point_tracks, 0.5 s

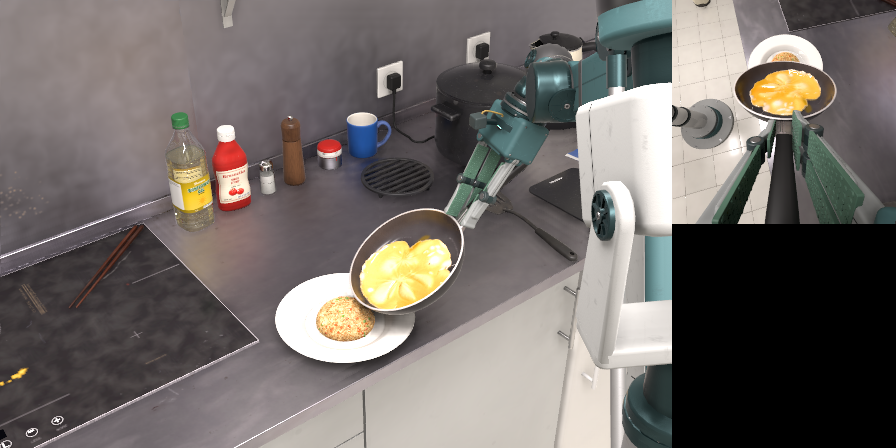R 249 -24 1620, -42 83 36, -33 -51 79, 27. Camera 1081, -4 -83 -55
0: (497.6, 155.9, 1.577)
1: (472.1, 216.7, 1.601)
2: (460.8, 204.3, 1.638)

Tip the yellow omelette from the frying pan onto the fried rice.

0: (458.0, 131.8, 1.519)
1: (443.5, 193.7, 1.568)
2: (438.9, 188.5, 1.584)
